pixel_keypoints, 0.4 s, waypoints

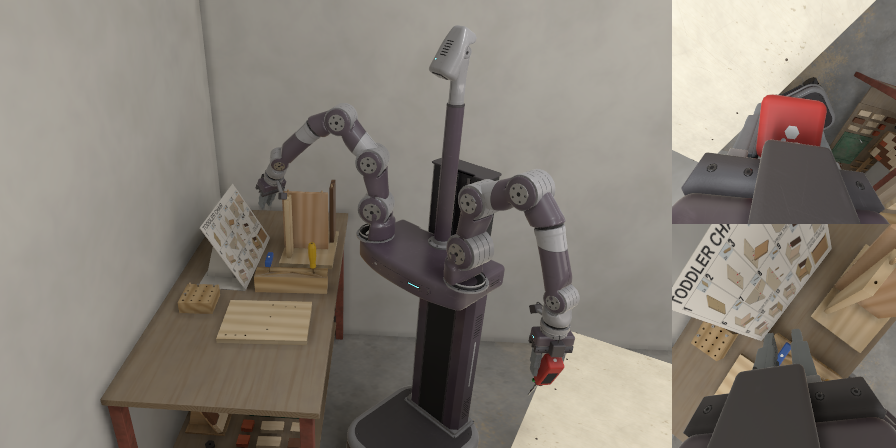R -262 -79 1958, -31 63 71, 75 -29 59, 21. L 545 379 1383, 0 89 45, -100 1 -1, 46. Base. Camera 1908, 0 -89 -45

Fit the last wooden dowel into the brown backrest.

R401452465387490458395484463 L715660500696715500716714500 B500500500
